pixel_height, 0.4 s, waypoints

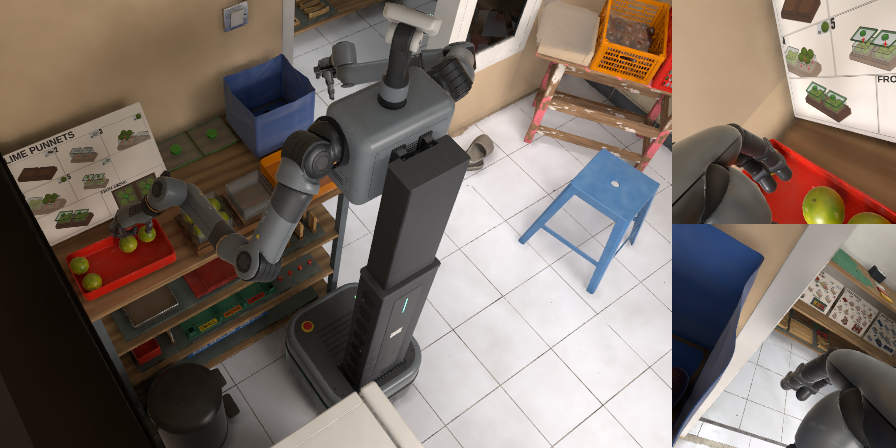R 82 1588 1673, 3 100 -8, -32 9 94, 96, tips 17 -13 122, 29 104 124, 6 107 125, -13 40 67. L -463 1617 1071, -8 100 -2, 98 8 19, 60, tips 17 -8 124, 27 -85 125, 6 -85 125, -13 -40 66. Base. Camera 1726, 6 82 57, 100 -7 0

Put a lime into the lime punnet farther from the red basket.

R325084138t500501500i500502500m500499500r500500500 L124235094500494507501t499500500i500500500m500500500r500500500 B500500500
